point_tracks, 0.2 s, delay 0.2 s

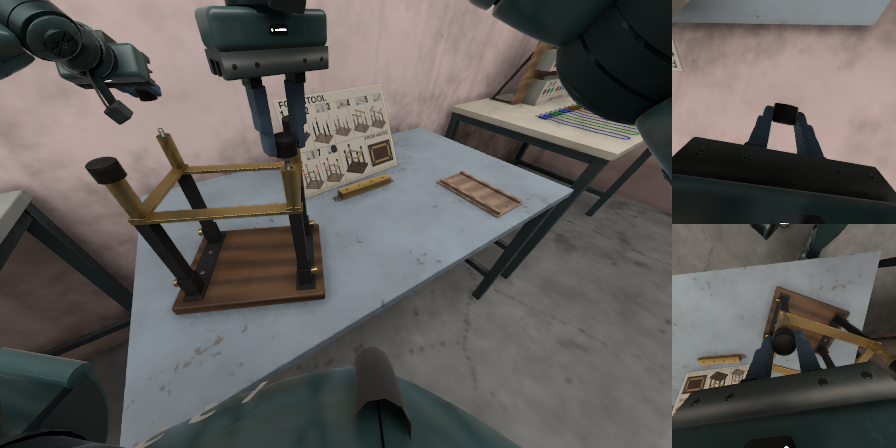R -66 -105 286, 0 75 67, -79 41 -46, 30. L -394 -276 467, -18 -18 97, -98 14 -16, 30. Base. Head 8 42. Camera 440, 0 -74 -67
0: (262.8, 8.7, 0.206)
1: (299.9, 135.0, 0.298)
2: (264.4, 144.6, 0.275)
10: (94.2, 58.6, 0.351)
11: (129.5, 89.5, 0.463)
12: (156.7, 88.3, 0.471)
base: (0.000, 0.000, 0.000)
head: (0.138, 0.732)

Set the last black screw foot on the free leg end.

0: (262.8, 7.9, 0.206)
1: (289.7, 137.4, 0.290)
2: (275.5, 141.2, 0.281)
10: (81.5, 52.0, 0.270)
11: (134.5, 91.8, 0.383)
12: (148.1, 91.1, 0.387)
